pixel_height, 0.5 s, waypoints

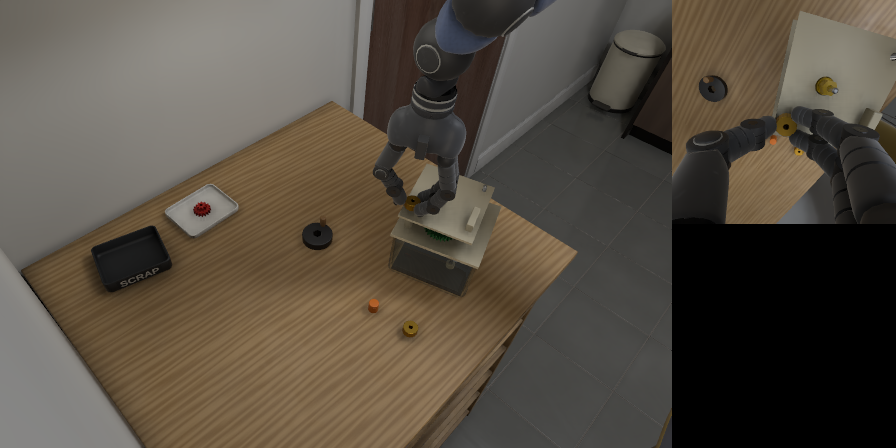R 143 578 583, -1 100 0, 96 1 -29, 14, tips 0 -19 177, 15 17 178, -15 18 178. Base. Camera 754, 2 74 67, 100 -3 0

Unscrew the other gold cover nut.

R412197176501388499486t500509497i500494498m500494498 B500500500
